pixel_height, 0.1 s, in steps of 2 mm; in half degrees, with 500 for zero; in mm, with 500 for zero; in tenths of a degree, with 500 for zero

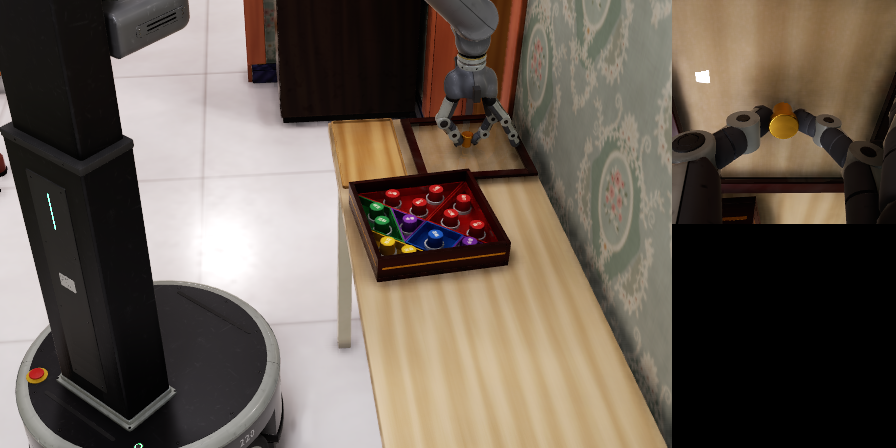R 291 1095 1778, 4 100 0, 99 -4 11, 14, tips 0 -21 175, 30 105 172, 0 16 177, -30 99 175. Base. Camera 1814, 0 60 80, 100 0 0

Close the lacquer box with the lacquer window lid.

R467133363500500501486t500518492i500503498m500470485r500499501 B500500500
